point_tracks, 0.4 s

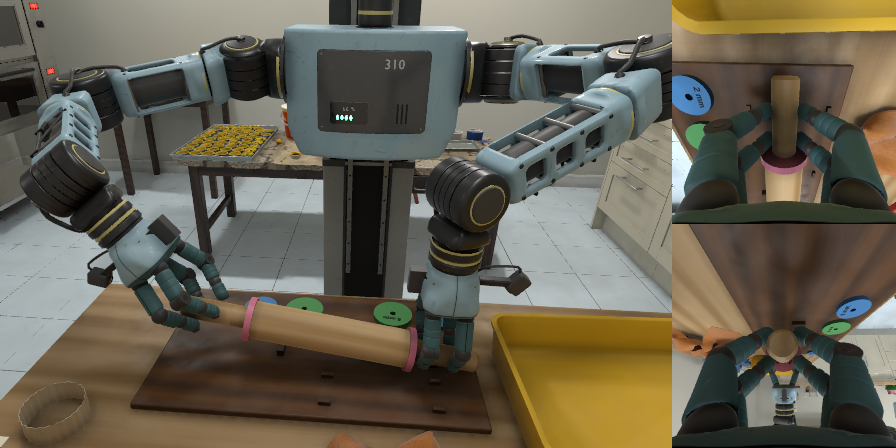R -169 107 582, 63 72 31, 7 -44 89, 19, tips 18 -18 131, 19 17 131, -19 18 131, -19 -18 131. L 131 164 585, -5 89 45, -7 44 -89, 20, tips 19 19 131, 19 -17 131, -19 -18 131, -19 19 130. Base. Camera 457, 1 -90 -44
0: (132.6, 240.1, 0.546)
1: (198.4, 315.3, 0.565)
2: (208.5, 296.8, 0.600)
3: (0.018, -0.018, 0.131)
4: (0.019, 0.017, 0.131)
5: (-0.019, 0.018, 0.131)
6: (-0.019, -0.018, 0.131)
10: (450.7, 271.5, 0.531)
11: (438.1, 361.0, 0.567)
12: (434.0, 339.4, 0.603)
13: (0.019, 0.019, 0.131)
14: (0.019, -0.017, 0.131)
15: (-0.019, -0.018, 0.131)
16: (-0.019, 0.019, 0.130)
base: (0.000, 0.000, 0.000)

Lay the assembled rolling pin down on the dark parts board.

0: (146.0, 268.5, 0.562)
1: (200.4, 345.9, 0.585)
2: (210.1, 326.4, 0.620)
3: (0.018, -0.018, 0.132)
6: (-0.019, -0.018, 0.132)
10: (436.2, 276.3, 0.535)
11: (436.8, 361.3, 0.576)
12: (434.2, 347.7, 0.599)
13: (0.019, -0.009, 0.117)
14: (0.019, 0.024, 0.102)
15: (-0.020, 0.025, 0.100)
16: (-0.019, -0.025, 0.098)
